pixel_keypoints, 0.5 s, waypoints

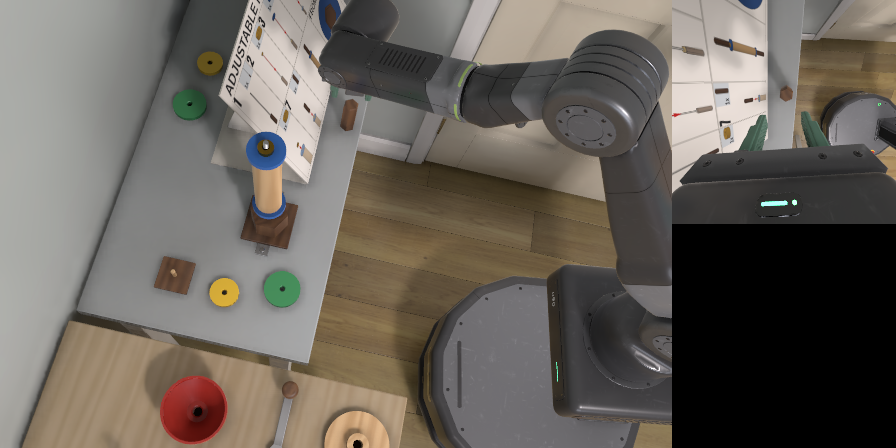R 28 -234 1124, -7 23 97, 99 9 5, 49. Camera 1132, 8 -34 -94

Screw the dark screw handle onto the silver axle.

R523252565498303556534312554
